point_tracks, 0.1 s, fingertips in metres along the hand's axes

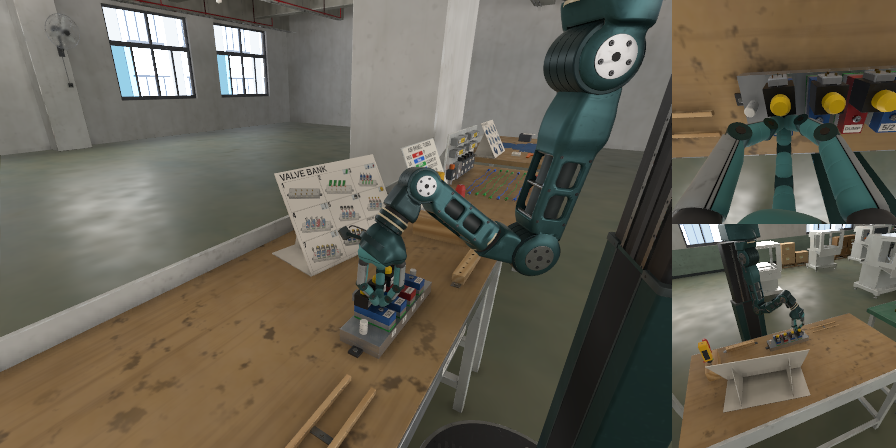R 89 150 695, 0 92 38, 92 -14 36, 0, tips 0 -8 153, 7 4 153, -6 4 154. Base. Camera 493, 1 -93 -38
0: (381.7, 243.6, 0.650)
1: (374.1, 297.4, 0.692)
2: (382.7, 295.2, 0.699)
3 thumb: (0.000, -0.008, 0.153)
4 index: (0.007, 0.004, 0.153)
5 middle: (-0.006, 0.004, 0.154)
base: (0.000, 0.000, 0.000)

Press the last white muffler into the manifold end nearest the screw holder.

0: (380.3, 243.5, 0.651)
1: (372.7, 297.3, 0.693)
2: (381.3, 295.2, 0.700)
3 thumb: (0.000, -0.003, 0.150)
4 index: (0.001, 0.000, 0.150)
5 middle: (0.000, 0.000, 0.150)
